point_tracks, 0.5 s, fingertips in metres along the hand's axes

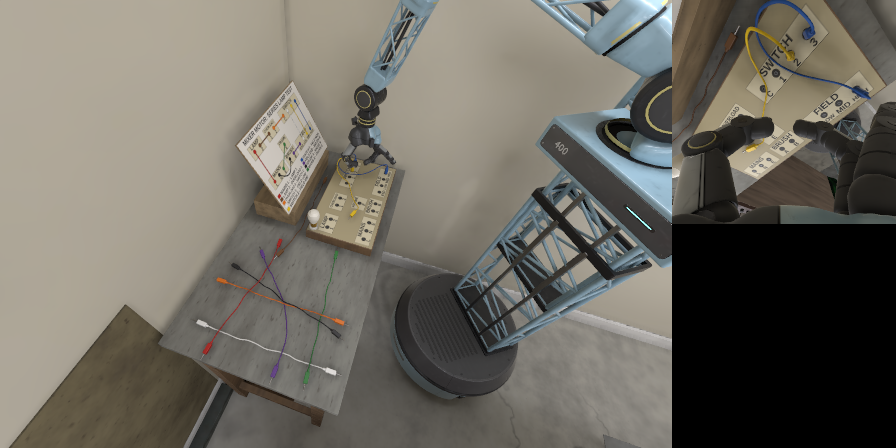R 96 -232 1184, -6 66 75, 94 -22 26, 23, tips 0 -24 158, 30 122 159, 0 22 160, -30 125 157. Base. Camera 1732, 6 -61 -79
0: (363.4, 136.9, 1.094)
1: (354.5, 164.6, 1.178)
2: (364.6, 162.8, 1.189)
3 thumb: (0.000, -0.024, 0.158)
4 index: (0.030, 0.122, 0.159)
5 middle: (0.000, 0.022, 0.160)
6 ring: (-0.030, 0.125, 0.157)
base: (0.000, 0.000, 0.000)

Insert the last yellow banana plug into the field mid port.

0: (364.4, 152.8, 1.069)
1: (351.7, 181.4, 1.138)
2: (362.7, 184.0, 1.136)
4 index: (0.030, 0.126, 0.156)
5 middle: (0.000, 0.021, 0.160)
